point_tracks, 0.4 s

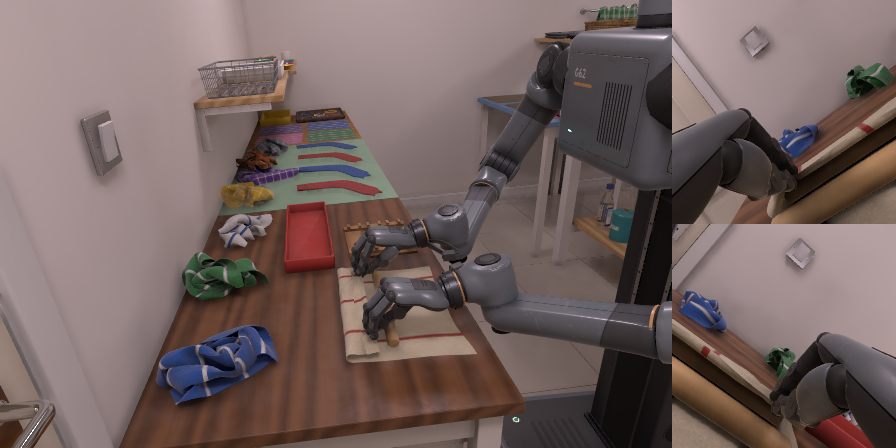R 55 101 963, -58 76 29, -81 -50 -29, 0, tips 15 40 124, 24 49 124, 6 50 125, -13 48 121. L 66 179 780, -58 76 29, 81 50 29, 0, tips 15 -40 125, 24 -51 125, 6 -50 125, -13 -48 121. Base. Camera 1325, -8 -91 -41
0: (393.3, 227.4, 0.928)
1: (363.4, 270.8, 0.965)
2: (356.1, 266.6, 0.960)
3: (0.015, 0.040, 0.124)
4: (0.024, 0.049, 0.124)
5: (0.006, 0.050, 0.125)
6: (-0.013, 0.048, 0.121)
10: (414.5, 274.2, 0.745)
11: (376.6, 325.6, 0.783)
12: (367.8, 320.7, 0.777)
13: (0.015, -0.040, 0.125)
14: (0.024, -0.051, 0.125)
15: (0.006, -0.050, 0.125)
16: (-0.013, -0.048, 0.121)
base: (0.000, 0.000, 0.000)

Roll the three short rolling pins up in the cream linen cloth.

0: (396.1, 224.6, 0.925)
1: (366.3, 268.6, 0.963)
2: (359.1, 264.3, 0.957)
3: (0.020, 0.069, 0.112)
4: (0.022, 0.032, 0.117)
5: (0.006, 0.041, 0.121)
6: (-0.012, 0.048, 0.121)
10: (417.9, 270.8, 0.743)
11: (380.1, 322.7, 0.781)
12: (371.2, 317.9, 0.775)
13: (0.020, -0.071, 0.111)
14: (0.022, -0.033, 0.117)
15: (0.006, -0.042, 0.121)
16: (-0.013, -0.047, 0.120)
